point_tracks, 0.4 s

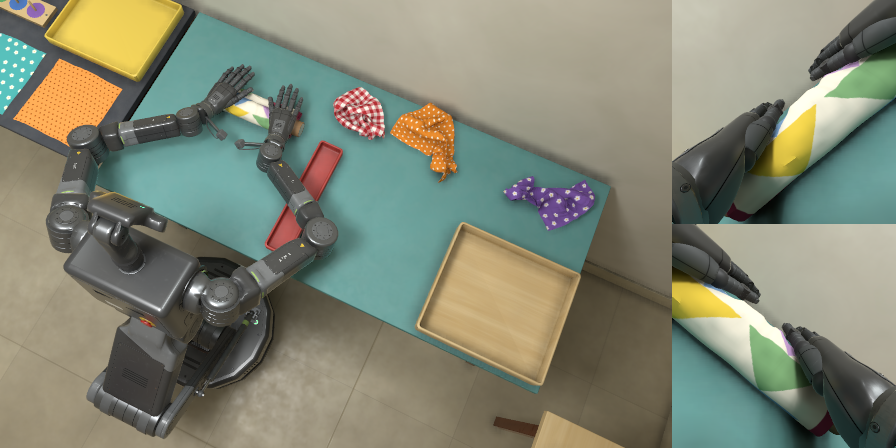R -174 -348 1796, 11 -24 96, 19 -95 -26, 30, tips 57 103 75, 26 144 97, 4 153 102, -18 145 97, -39 121 88. L -322 -417 1814, 30 -16 94, -52 80 30, 29, tips 55 -104 74, 27 -143 97, 4 -153 102, -18 -145 98, -40 -122 85. Base. Camera 1626, 1 -28 -96
0: (274.3, 119.7, 1.680)
1: (280.9, 125.0, 1.802)
2: (283.4, 109.8, 1.789)
3: (0.057, 0.103, 0.075)
4: (0.026, 0.144, 0.097)
5: (0.004, 0.153, 0.102)
6: (-0.018, 0.145, 0.097)
7: (-0.039, 0.121, 0.088)
10: (220.2, 95.5, 1.701)
11: (234.8, 104.1, 1.821)
12: (241.8, 91.3, 1.806)
13: (0.055, -0.104, 0.074)
14: (0.027, -0.143, 0.097)
15: (0.004, -0.153, 0.102)
16: (-0.018, -0.145, 0.098)
17: (-0.040, -0.122, 0.085)
base: (0.000, 0.000, 0.000)

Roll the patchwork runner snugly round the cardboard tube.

0: (272.5, 124.0, 1.677)
1: (279.2, 128.8, 1.799)
2: (281.7, 114.0, 1.786)
3: (0.055, 0.105, 0.075)
5: (0.004, 0.153, 0.101)
7: (-0.039, 0.123, 0.086)
10: (217.9, 100.3, 1.699)
11: (232.6, 108.6, 1.820)
12: (239.6, 95.7, 1.805)
13: (0.057, -0.103, 0.074)
16: (-0.018, -0.144, 0.098)
17: (-0.040, -0.123, 0.086)
